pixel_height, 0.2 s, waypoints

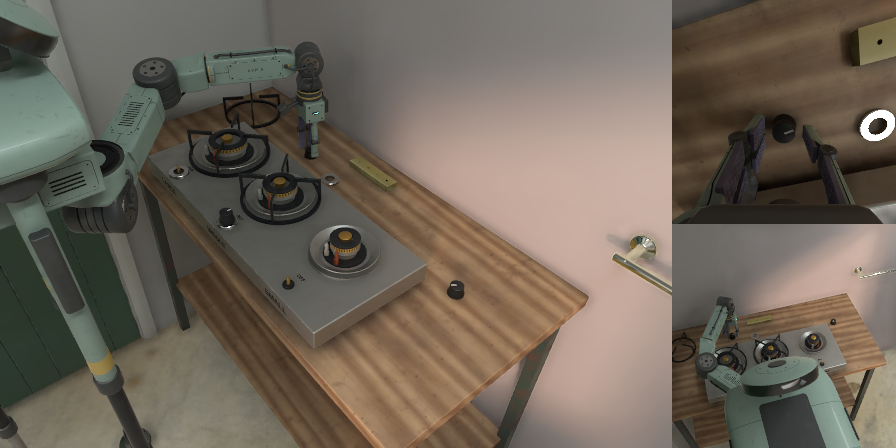R -62 805 1268, 0 100 0, 40 0 -92, 48. Base. Camera 840, 1 65 76, 100 -1 0

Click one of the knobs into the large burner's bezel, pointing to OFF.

R310147027500500500500
